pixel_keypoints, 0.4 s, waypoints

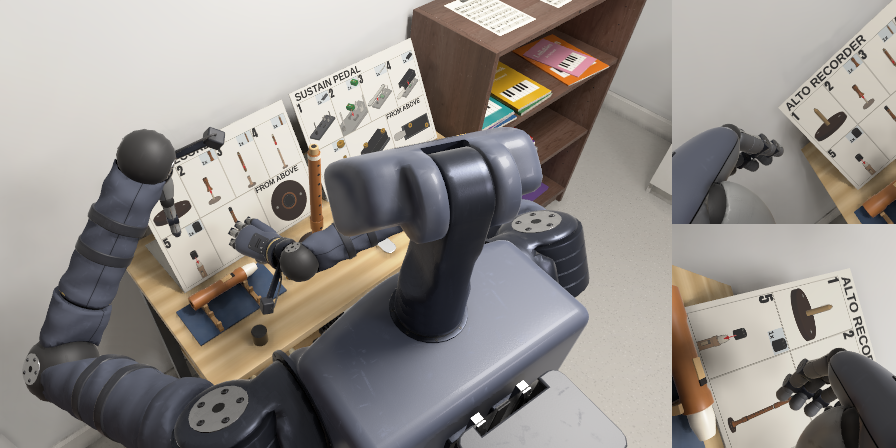R -178 54 1222, -5 9 99, -90 -44 -1, 52, tips 15 13 124, 21 80 126, 4 80 125, -13 81 121, -28 83 109. L -292 -27 937, 0 67 74, 55 62 -56, 96, tips 15 12 123, 21 -106 124, 4 -106 125, -13 -107 122, -28 -104 102. Camera 1813, 0 -67 -74

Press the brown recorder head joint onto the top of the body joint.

R382522511403569491382543508i500500500m500501500r500500500l500500500 L308393500
